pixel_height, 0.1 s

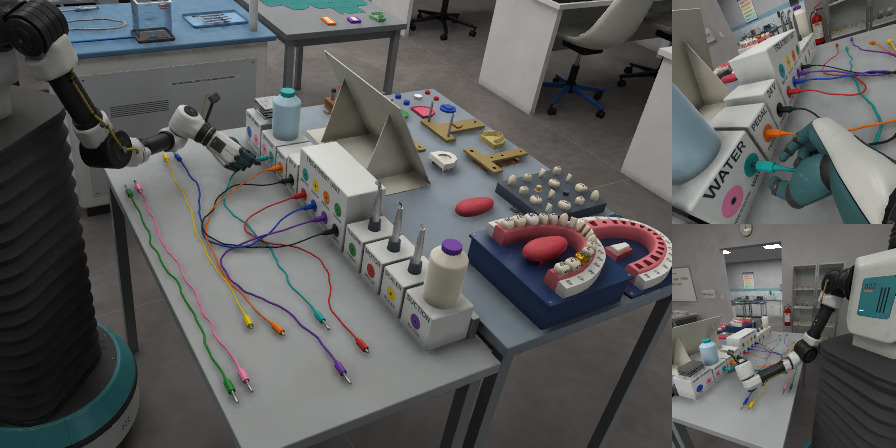R -149 975 1713, 72 57 39, 48 0 -88, 11, tips 15 28 124, 15 65 126, 6 43 74, -10 40 66, -21 39 60. Base. Camera 1022, 5 57 82, 100 -9 0

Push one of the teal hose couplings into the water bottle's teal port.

R254158047500500500498t500503500i500497500m500500500r500500499l500500499 B500500500
